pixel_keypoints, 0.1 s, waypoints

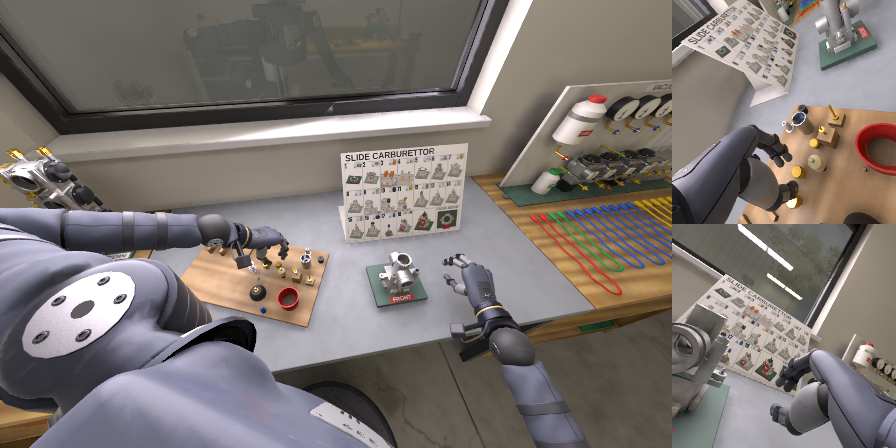R 318 131 633, -13 -5 99, 8 -100 -4, 23, tips 15 28 124, 23 65 125, 6 66 125, -10 41 66, -22 39 59. L -184 104 681, 0 67 74, -77 47 -43, 26, tips 15 -26 125, 24 -67 126, 6 -67 126, -10 -40 66, -22 -39 60. Base. Head 32 48. Camera 631, 0 -67 -74

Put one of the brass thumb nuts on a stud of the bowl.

R643588500610576500611558501t500500500i500499500m500499500r500499499l500500500 L432517507433561503448547509t500500500i500500500m500500500r500500499l500500499 B500500500 E497500
